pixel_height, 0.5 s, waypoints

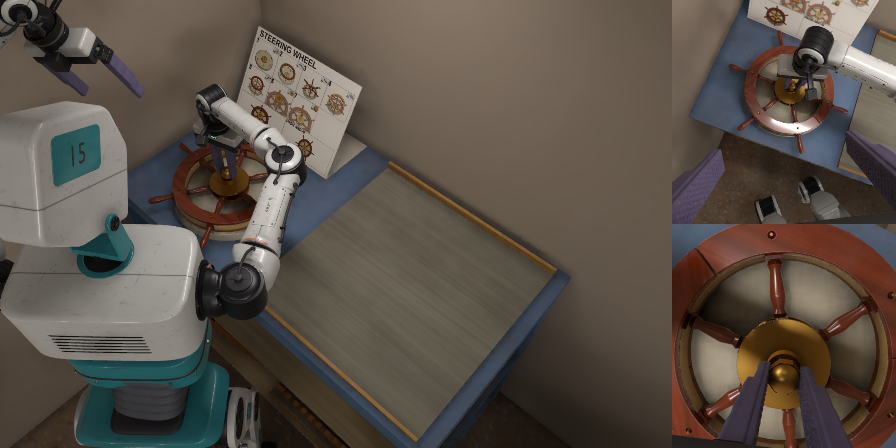R -301 1205 1094, 0 100 0, -90 0 44, 30. L -462 782 935, 25 93 27, 95 -19 -25, 128. Base. Camera 1311, 0 80 60, 100 0 0

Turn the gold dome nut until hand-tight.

R226170106500614499470 L109088529499500501500 B500500500
